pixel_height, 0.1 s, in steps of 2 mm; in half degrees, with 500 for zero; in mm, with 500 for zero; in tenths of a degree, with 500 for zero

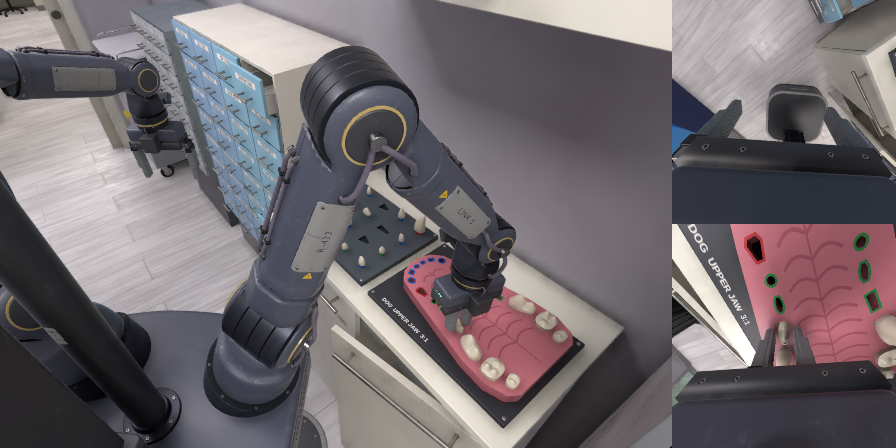R 202 623 419, 0 100 0, 94 0 34, 23. L -405 499 762, 0 100 0, 99 0 -11, 110. Base. Camera 1454, -3 66 75, 100 4 0

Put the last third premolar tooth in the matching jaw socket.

R454307426500498500500 L171171477500500500500 B500500500
